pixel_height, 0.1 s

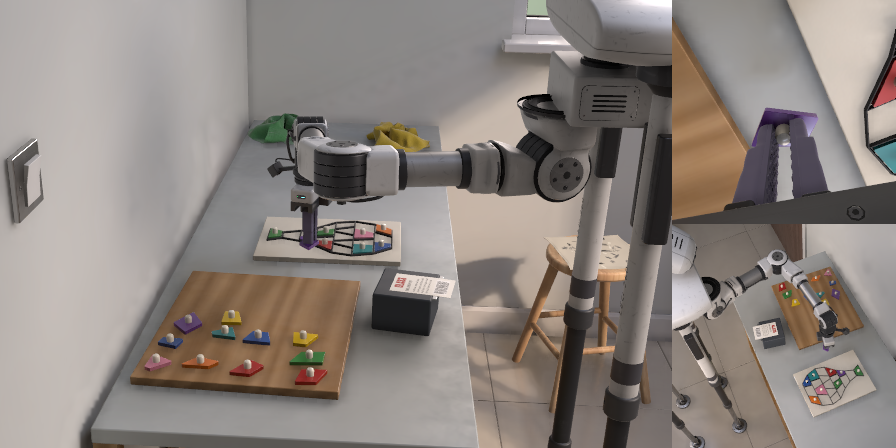R -42 769 1800, 0 100 -1, 29 1 96, 11. Base. Camera 851, 1 38 92, 100 -2 0

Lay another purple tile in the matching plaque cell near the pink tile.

R319224082501522500494 B500500500
